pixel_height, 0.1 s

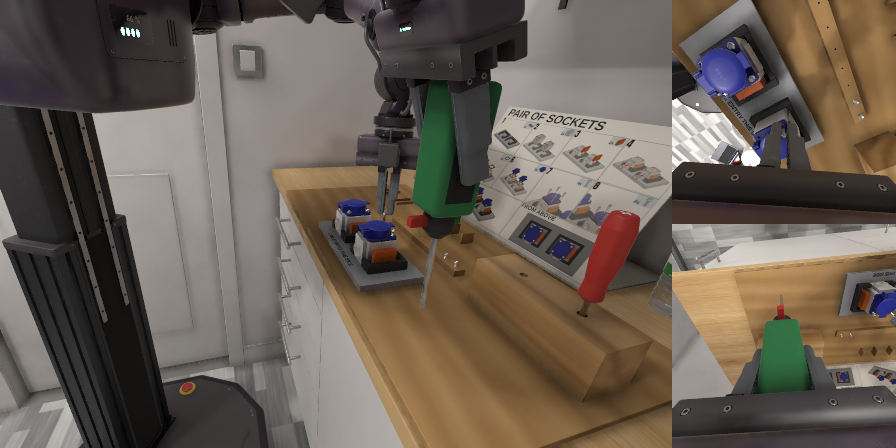R 103 61 280, 33 94 10, -30 0 95, 42. L 98 208 548, 0 100 -8, 96 -2 -28, 6. Base. Camera 317, 2 41 91, 100 -5 0

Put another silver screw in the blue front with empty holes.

R452157258500500500490 L384209102500500500494 B500500500
